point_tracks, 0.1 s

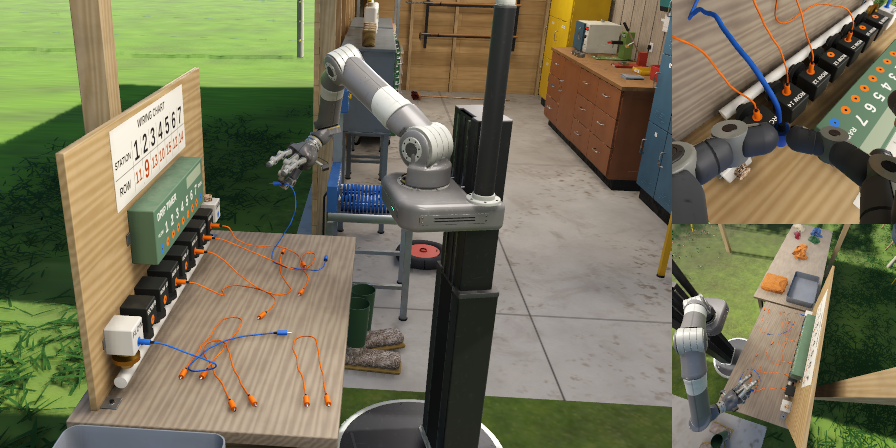R -190 -143 2294, -57 73 -37, -2 -46 -89, 5, tips 0 -17 159, 30 95 176, 0 12 161, -30 95 176. Base. Camera 1005, 3 -93 -38
0: (300.4, 156.8, 2.338)
1: (279.9, 183.1, 2.305)
2: (279.3, 179.2, 2.282)
3: (0.000, -0.017, 0.159)
4: (0.030, 0.095, 0.176)
5: (0.000, 0.012, 0.161)
6: (-0.030, 0.095, 0.176)
base: (0.000, 0.000, 0.000)

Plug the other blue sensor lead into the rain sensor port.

0: (292.5, 168.6, 2.358)
1: (271.5, 194.8, 2.333)
2: (270.9, 192.4, 2.314)
3: (0.000, 0.006, 0.142)
5: (0.000, -0.021, 0.135)
6: (-0.030, 0.094, 0.176)
